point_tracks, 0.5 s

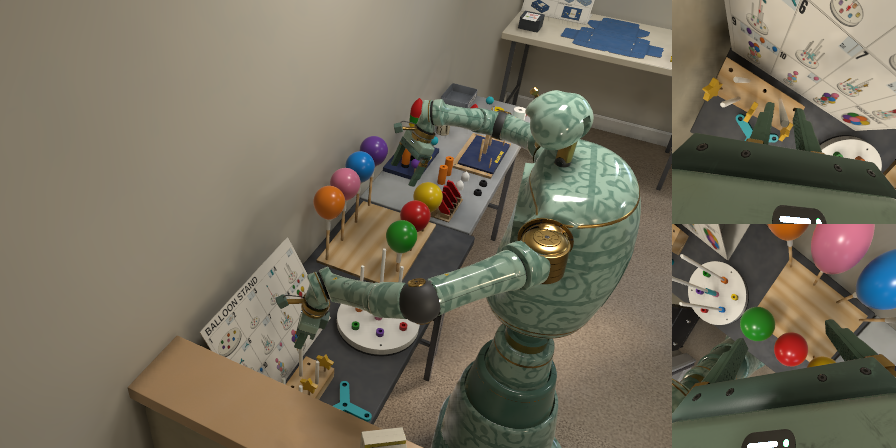R 211 -161 2064, -38 80 46, -39 -59 71, 109. L -93 299 1728, -30 72 62, 13 -62 78, 28. Base. Camera 1497, 4 -78 -62
0: (419.7, 137.7, 2.008)
1: (412.7, 182.4, 2.018)
2: (393.5, 160.2, 2.110)
10: (312.2, 308.3, 1.654)
11: (300.9, 331.1, 1.747)
12: (297.7, 344.9, 1.710)
base: (0.000, 0.000, 0.000)

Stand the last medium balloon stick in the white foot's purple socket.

0: (419.7, 137.7, 2.008)
1: (412.7, 182.4, 2.018)
2: (393.6, 160.2, 2.110)
10: (312.3, 306.4, 1.649)
11: (300.0, 333.3, 1.731)
12: (298.7, 339.1, 1.716)
